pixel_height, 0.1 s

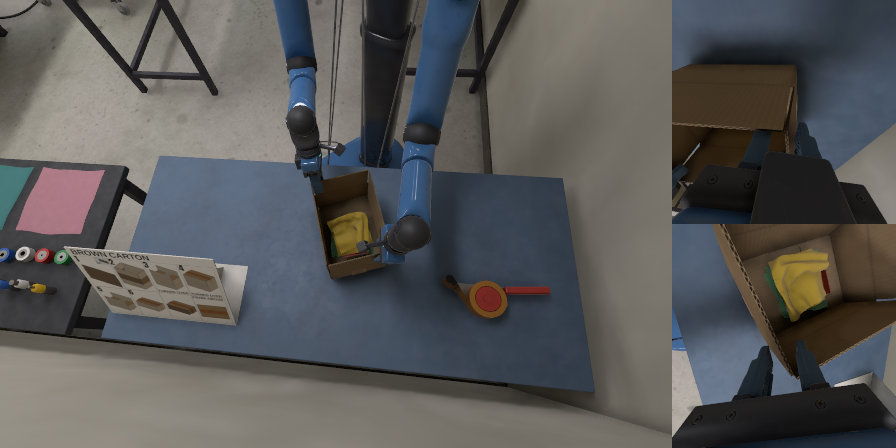R -107 892 456, 10 94 -34, 2 -34 -94, 33. L 69 894 240, -25 97 7, -2 7 -100, 34. Base. Camera 1067, -6 94 34, 100 6 0

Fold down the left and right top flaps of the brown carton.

R316184175500500500500 L381251172500500500500
